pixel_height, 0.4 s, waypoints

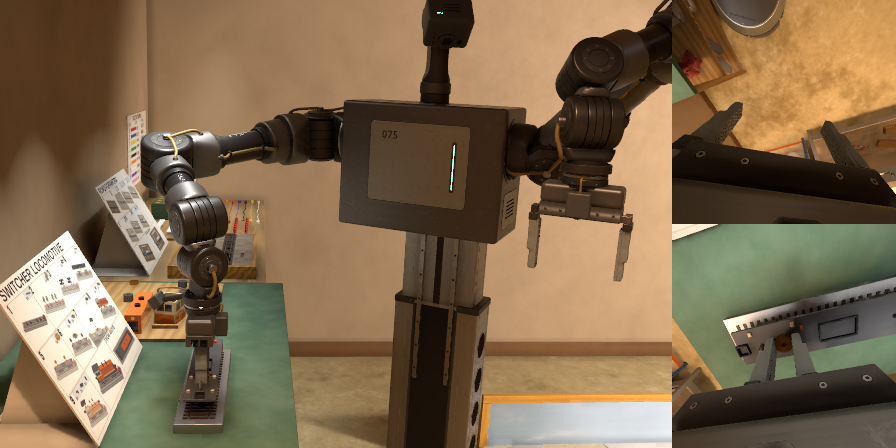R -220 536 1171, 0 100 0, -9 0 100, 22. L 361 255 981, 0 100 0, 89 0 -45, 110. Base. Camera 605, 1 21 98, 100 -4 0

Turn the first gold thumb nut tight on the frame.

R201373068500607500492 L574265349 B500500500
